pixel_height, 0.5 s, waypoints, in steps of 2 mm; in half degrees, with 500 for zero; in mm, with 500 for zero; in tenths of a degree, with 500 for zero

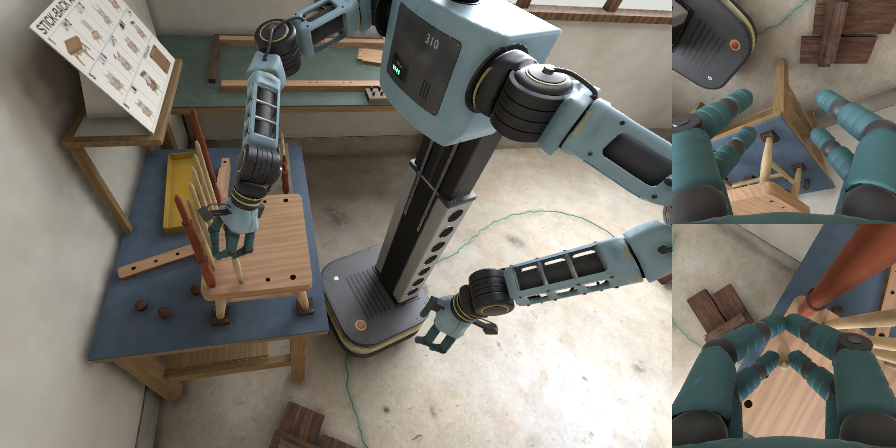R -187 623 416, -36 88 -30, -65 0 76, 0, tips 19 -5 130, 19 8 131, -19 11 131, -19 -11 131. L 281 731 299, -20 98 7, -33 0 -94, 50, tips 19 33 131, 19 -33 131, -19 -33 131, -19 33 131. Base. Camera 1595, 7 77 63, 100 -9 0

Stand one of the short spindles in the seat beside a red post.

R225252483t500502499i500496498m500494498r500506498 L428328432500500500499t500500500i500500500m500500500r500500500 B500500500
